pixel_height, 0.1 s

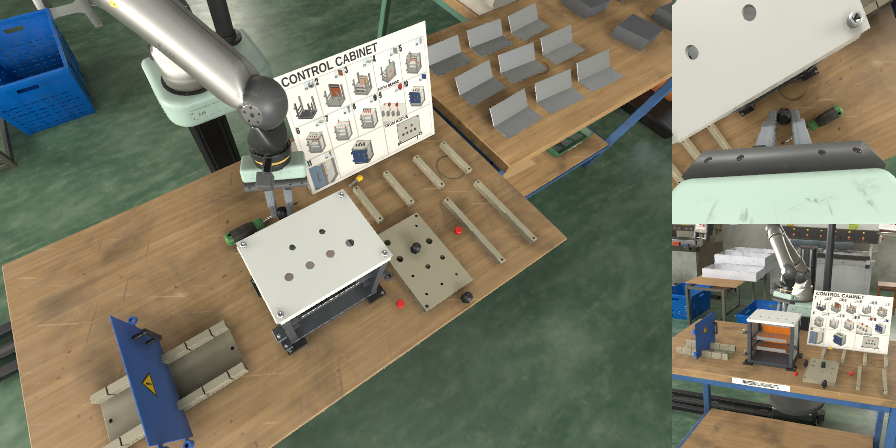R -98 571 338, 3 97 -26, -99 0 -13, 19. Base. Camera 750, 2 88 47, 100 -2 0

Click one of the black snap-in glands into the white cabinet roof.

R278198230500496500481
